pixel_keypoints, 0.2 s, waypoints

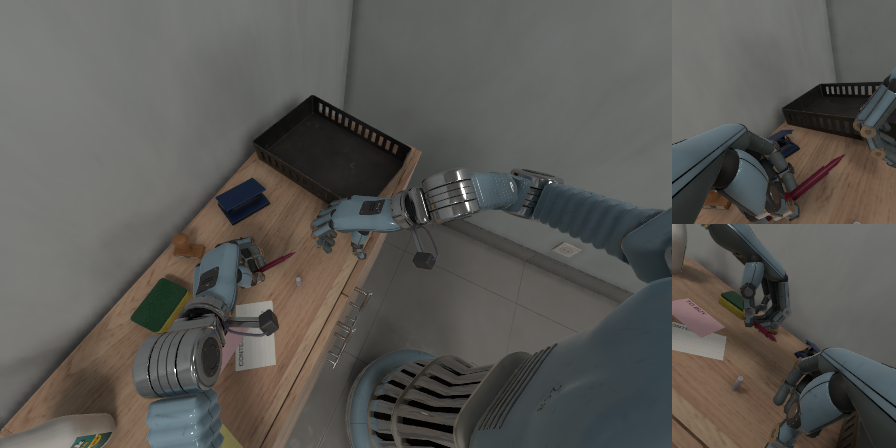R 16 50 608, 4 63 78, -94 -24 25, 51, tips 16 53 128, 25 121 127, 6 121 127, -11 122 122, -27 125 106. L -149 86 568, 33 39 86, 32 81 -49, 5, tips 16 -76 126, 25 -98 127, 6 -97 127, -11 -97 122, -28 -97 106. Camera 1448, 6 -50 -86

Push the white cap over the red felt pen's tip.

R493491485509551499479538490t500505499i500498500m500500500r500500500l500500500 L347570461405596465402581461t501493497i500505498m500501500r500501500l500500500
